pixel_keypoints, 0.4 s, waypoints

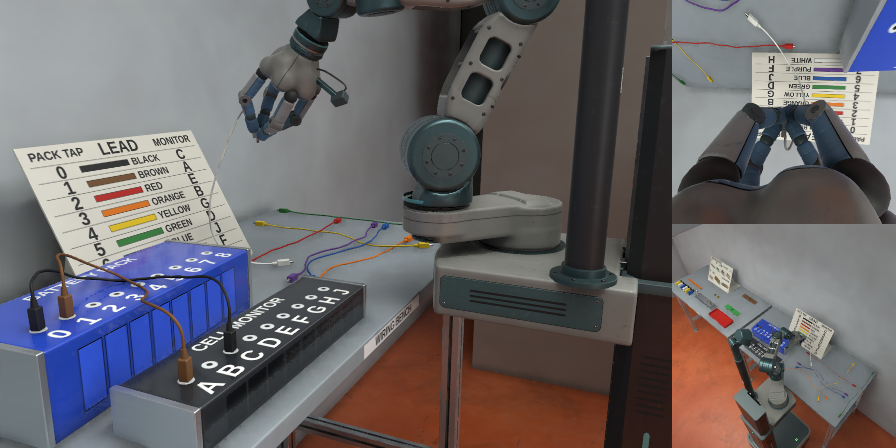R -129 -170 1059, -49 71 50, -86 -27 -44, 3, tips 0 -5 157, 10 0 158, 0 17 155, -17 0 155. Base. Camera 360, -1 -97 -23

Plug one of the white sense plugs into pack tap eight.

R426344399394434397384429397t500522485i467500475m500472481r528500482 B500500500
